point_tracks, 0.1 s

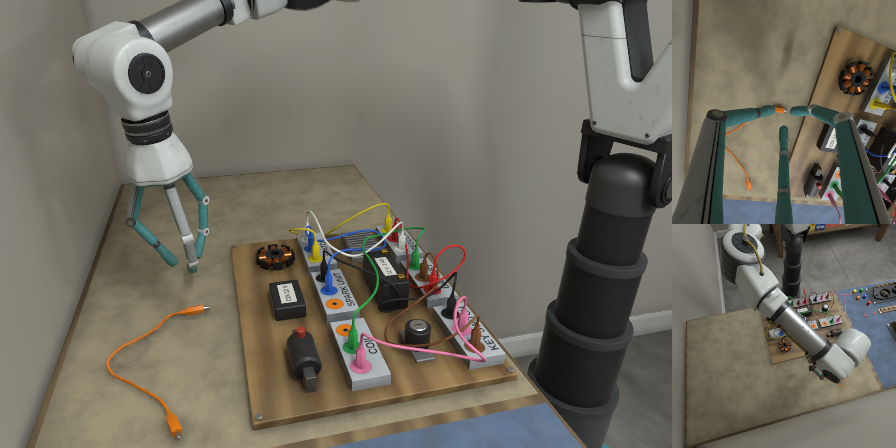R -228 53 776, 7 83 55, 100 -6 -4, 28, tips 0 -22 199, 15 9 200, -19 11 199. Base. Camera 474, 0 -90 -44
0: (166.2, 189.7, 0.709)
1: (170.8, 258.4, 0.777)
2: (202.0, 256.5, 0.775)
3: (0.000, -0.022, 0.199)
4: (0.015, 0.009, 0.200)
5: (-0.019, 0.011, 0.199)
base: (0.000, 0.000, 0.000)

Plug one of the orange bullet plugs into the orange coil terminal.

0: (163.3, 197.7, 0.711)
1: (173.1, 264.2, 0.782)
2: (199.6, 267.8, 0.765)
3: (0.000, -0.022, 0.200)
5: (-0.020, 0.011, 0.199)
